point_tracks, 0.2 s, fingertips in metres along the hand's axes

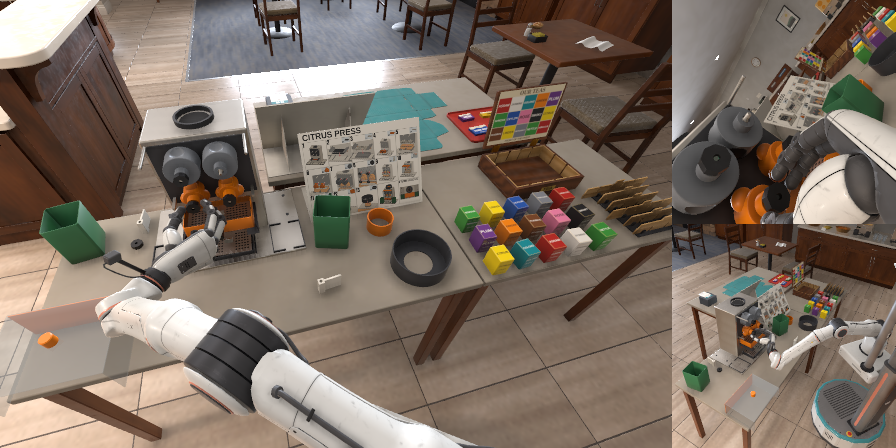R -375 -35 842, -27 -70 66, 96 -17 20, 39, tips 21 37 177, 33 97 178, 9 97 178, -14 57 91, -30 55 84. Base. Camera 826, 0 -67 -74
0: (191.1, 243.5, 0.763)
1: (180.7, 211.4, 0.836)
2: (204.3, 207.7, 0.848)
3 thumb: (0.021, 0.037, 0.177)
4 index: (0.033, 0.097, 0.178)
5 middle: (0.009, 0.097, 0.178)
6 ring: (-0.014, 0.057, 0.091)
7 little: (-0.030, 0.055, 0.084)
base: (0.000, 0.000, 0.000)

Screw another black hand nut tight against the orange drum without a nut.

0: (191.3, 244.2, 0.764)
1: (183.7, 214.4, 0.846)
2: (201.9, 204.0, 0.836)
6 ring: (-0.014, 0.057, 0.093)
7 little: (-0.030, 0.055, 0.085)
